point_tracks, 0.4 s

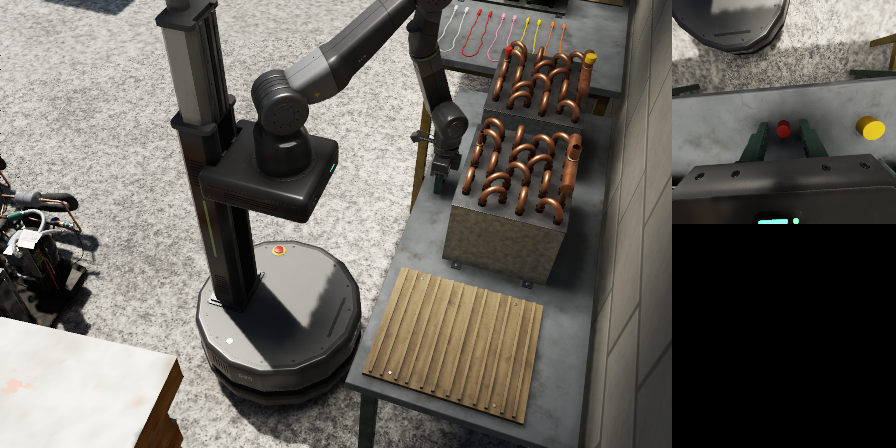R 295 -113 1810, -1 68 73, 34 -68 64, 41. Base. Camera 1254, 0 -68 -73
0: (444.2, 151.0, 1.723)
1: (436.1, 190.3, 1.791)
2: (441.2, 176.5, 1.830)
base: (0.000, 0.000, 0.000)

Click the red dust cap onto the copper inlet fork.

0: (444.3, 150.2, 1.720)
1: (437.9, 185.0, 1.801)
2: (439.7, 180.2, 1.815)
